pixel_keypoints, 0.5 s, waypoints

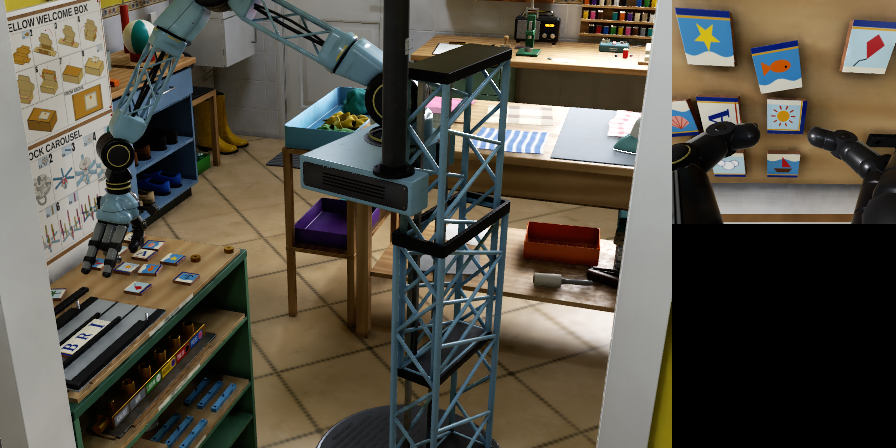R -535 81 2162, -1 93 38, -34 35 -87, 49, tips 0 -37 158, 30 124 157, 0 35 161, -30 123 158. Base. Camera 978, -1 -92 -40

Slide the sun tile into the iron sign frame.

R287496505297554503284569506t500502499i500499501m500498499r500503498 B500500500
